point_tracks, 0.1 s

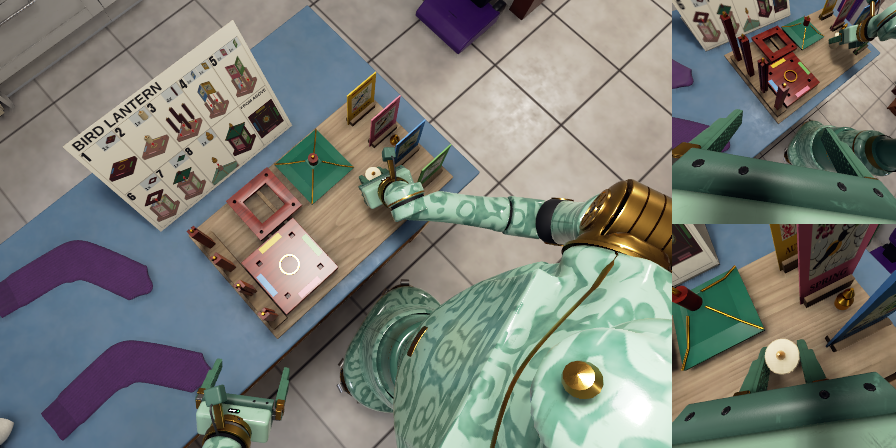R 87 -116 1089, -27 -35 90, 89 -45 10, 37. L -149 261 793, 8 -44 90, 99 12 -4, 110. Base. Camera 1938, 0 -22 -98
0: (389.8, 189.0, 0.981)
1: (360.5, 180.2, 1.086)
2: (381.1, 169.9, 1.092)
10: (230.6, 428.4, 0.686)
11: (286.9, 375.7, 0.791)
12: (214.2, 366.0, 0.796)
base: (0.000, 0.000, 0.000)

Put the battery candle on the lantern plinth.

0: (390.1, 188.0, 0.975)
1: (362.4, 178.4, 1.080)
2: (379.5, 169.8, 1.085)
10: (230.5, 428.3, 0.686)
11: (286.9, 375.7, 0.791)
12: (214.2, 366.0, 0.796)
